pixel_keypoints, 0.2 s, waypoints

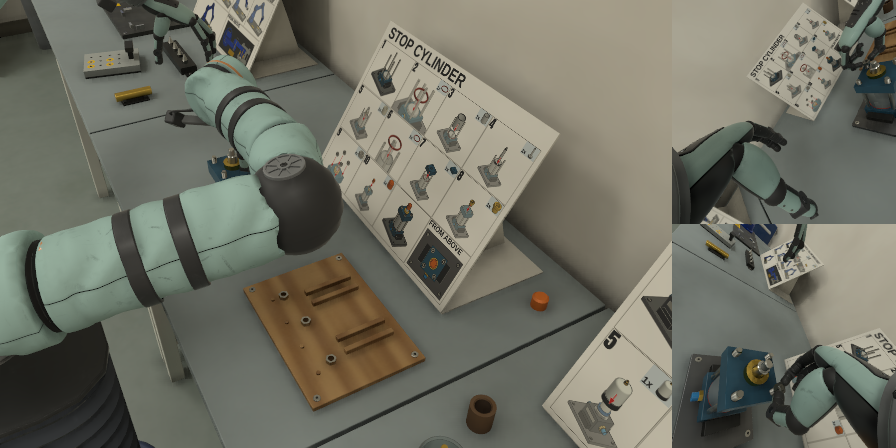R -129 -94 986, 0 77 64, 29 -61 74, 4, tips 15 27 91, 15 49 92, 5 36 59. L -266 -294 1102, 1 77 63, -99 10 -11, 74, tips 12 4 105, 20 -82 105, 6 -83 105. Camera 687, 0 -77 -64

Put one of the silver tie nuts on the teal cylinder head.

R412312504416419506421408502t500502500i500499499m500500500 L337149500320252500377247500t500500500i500501500m500500500
